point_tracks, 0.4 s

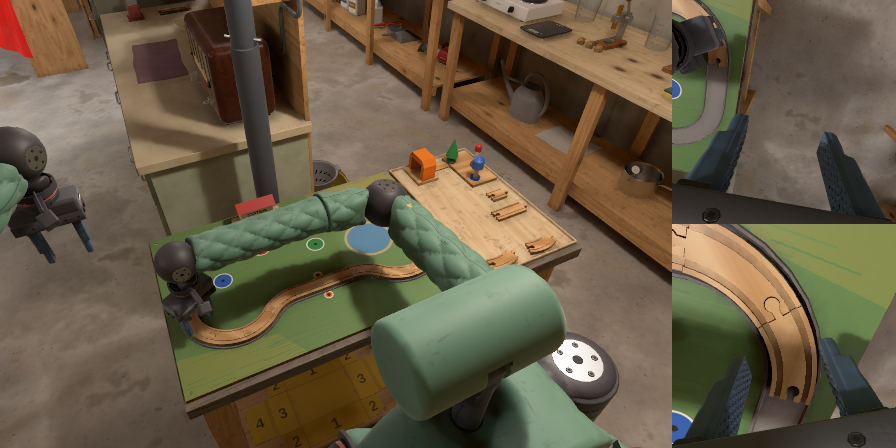R -327 231 1094, 2 73 68, -57 57 -59, 54. L -491 48 845, 2 73 68, -91 30 -30, 54. Base. Camera 965, -2 -73 -68
0: (185.8, 288.0, 1.012)
1: (209.4, 309.3, 1.116)
2: (186.0, 330.8, 1.072)
10: (38.5, 198.8, 0.764)
11: (46.5, 255.4, 0.834)
12: (90.1, 242.5, 0.856)
base: (0.000, 0.000, 0.000)

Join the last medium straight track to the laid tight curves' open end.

0: (221.8, 254.8, 1.001)
1: (241.0, 278.9, 1.106)
2: (221.1, 300.6, 1.059)
10: (39.2, 198.4, 0.764)
11: (47.1, 255.0, 0.834)
12: (90.7, 242.2, 0.856)
